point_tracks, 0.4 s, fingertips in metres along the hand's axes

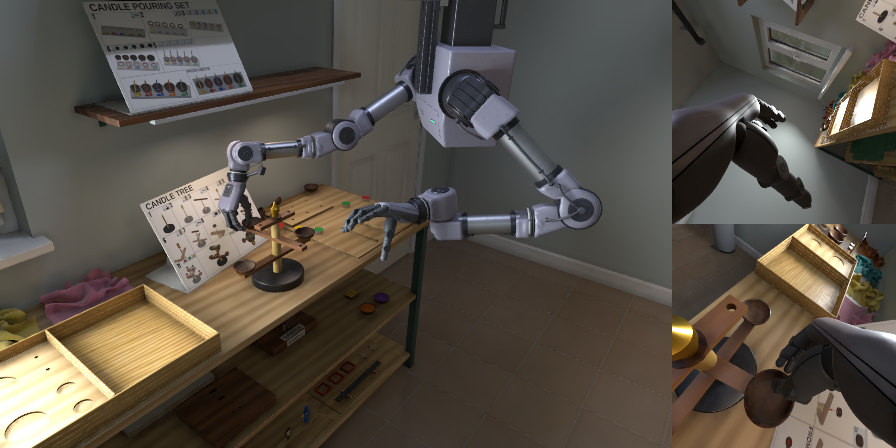R -285 1 1524, 27 77 57, -55 61 -57, 16, tips 15 31 124, 22 63 125, 5 62 125, -11 40 66, -27 37 59. L 70 43 1145, -54 80 -26, 77 59 23, 96, tips 15 12 123, 26 -105 124, 5 -106 125, -16 -106 122, -40 -102 103. Base. Camera 851, 1 -90 -44
0: (228.8, 192.2, 1.455)
1: (247.7, 219.8, 1.534)
2: (240.1, 226.9, 1.514)
3 thumb: (0.015, 0.031, 0.124)
4 index: (0.022, 0.063, 0.125)
5 middle: (0.005, 0.062, 0.125)
6 ring: (-0.011, 0.040, 0.066)
7 little: (-0.027, 0.037, 0.059)
10: (390.7, 200.8, 1.176)
11: (383.4, 255.4, 1.158)
12: (346.0, 226.6, 1.131)
13 thumb: (0.015, 0.012, 0.123)
14 index: (0.026, -0.105, 0.124)
15 middle: (0.005, -0.106, 0.125)
16 ring: (-0.016, -0.106, 0.122)
17 little: (-0.040, -0.102, 0.103)
base: (0.000, 0.000, 0.000)

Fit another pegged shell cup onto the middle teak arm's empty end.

0: (234.8, 179.0, 1.468)
1: (253.2, 206.8, 1.548)
2: (245.5, 213.9, 1.527)
5 middle: (0.005, 0.063, 0.125)
6 ring: (-0.012, 0.040, 0.066)
10: (390.5, 200.7, 1.176)
11: (383.2, 255.3, 1.158)
12: (345.8, 226.5, 1.131)
